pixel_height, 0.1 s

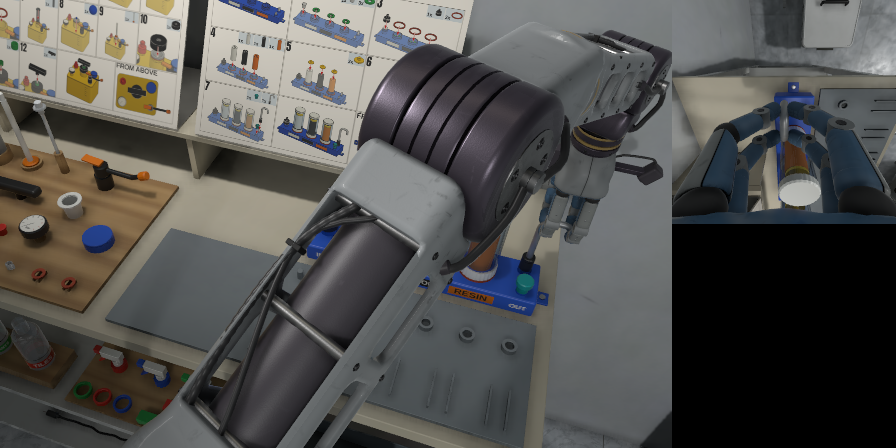R 333 604 589, 0 100 0, -29 0 -96, 5, tips 18 -10 146, 18 11 146, -18 10 146, -18 -11 146. Camera 748, 1 72 70, 100 -2 0

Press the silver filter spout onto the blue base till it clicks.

R557227138500500500495t500518491i500475486m500476487r500524487
